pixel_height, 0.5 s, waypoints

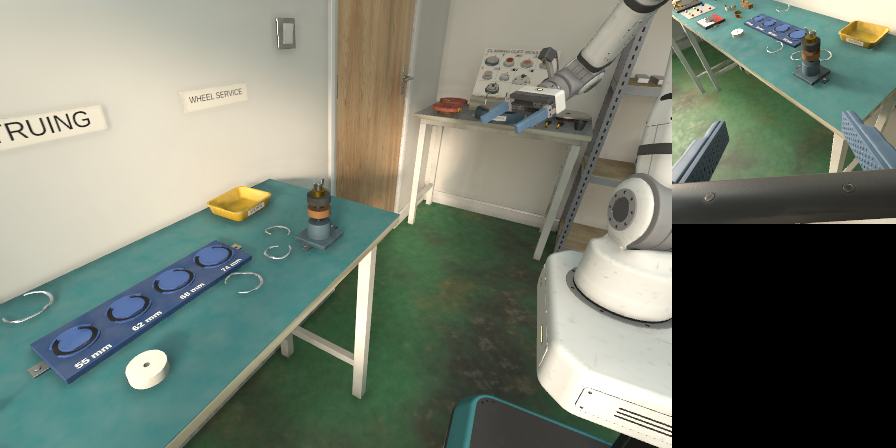R 382 185 808, -85 42 -31, -32 5 95, 99. Base. Camera 460, 0 49 87, 100 -1 0

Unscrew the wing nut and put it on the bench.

R444133255507455454479
